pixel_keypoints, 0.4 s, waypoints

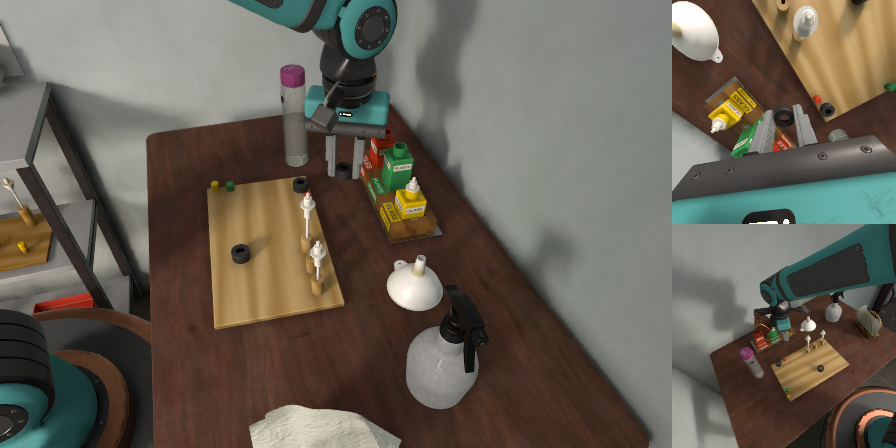R 13 -85 687, -3 71 70, -99 -11 8, 26. Camera 522, 2 -72 -70

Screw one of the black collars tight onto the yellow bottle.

R572291466566401478556407462
